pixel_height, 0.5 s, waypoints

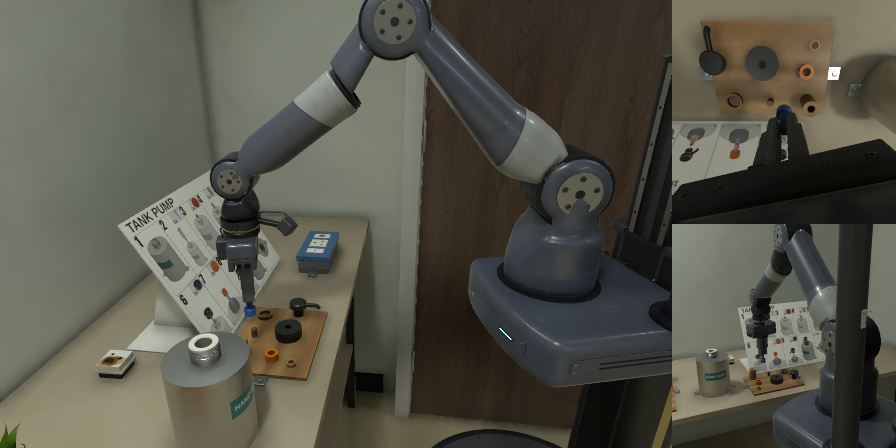R -171 410 704, 0 100 0, 14 0 -99, 10. Base. Camera 532, -1 37 93, 100 2 0

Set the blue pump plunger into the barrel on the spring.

R223270220500500500490 B500500500
